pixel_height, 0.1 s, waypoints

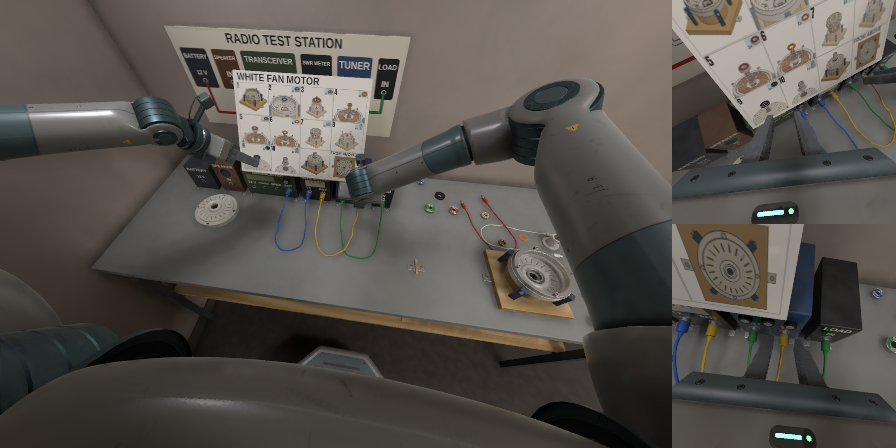R 85 600 540, 8 83 55, 99 0 -15, 37. L -265 439 559, 31 78 55, 86 1 -50, 37. Base. Camera 663, 0 81 59, 100 0 0

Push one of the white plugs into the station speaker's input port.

R366195105500500500500 L272163225497519502500 B500500500
